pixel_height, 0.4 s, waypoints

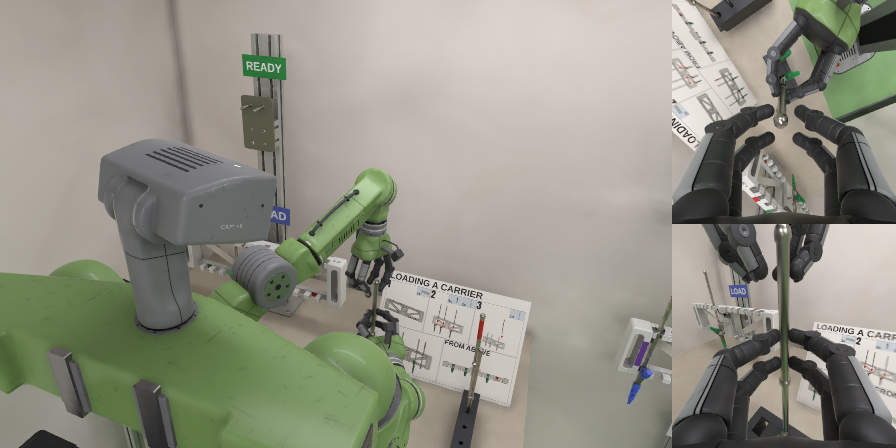R 107 733 914, -15 0 99, 99 0 15, 5, tips 18 -10 146, 18 11 146, -18 11 146, -18 -10 146. L 92 645 932, -1 100 0, -78 0 -62, 21, tips 18 19 147, 18 -19 147, -18 -19 147, -18 19 147. Base. Camera 1056, 1 46 89, 100 -2 0

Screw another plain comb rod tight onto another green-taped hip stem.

R372319321500500500495t500513494i500480491m500480491r500517492 L366287410500429499498t500499500i500501500m500501500r500499500 B500499500
